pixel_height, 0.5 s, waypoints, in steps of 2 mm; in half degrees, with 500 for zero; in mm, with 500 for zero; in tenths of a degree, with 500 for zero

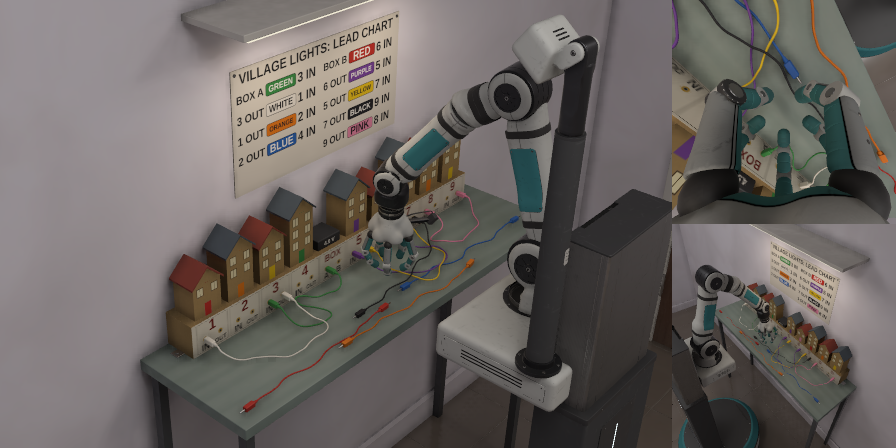R 144 1286 2039, 3 98 17, -72 14 -68, 51, tips 0 -33 146, 32 -10 147, 20 27 146, -20 27 147, -32 -10 147. Base. Camera 2229, 1 50 86, 100 -1 0

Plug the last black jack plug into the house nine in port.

R367291461498490486500t500500500i500500500m500499500r500500500l499501500
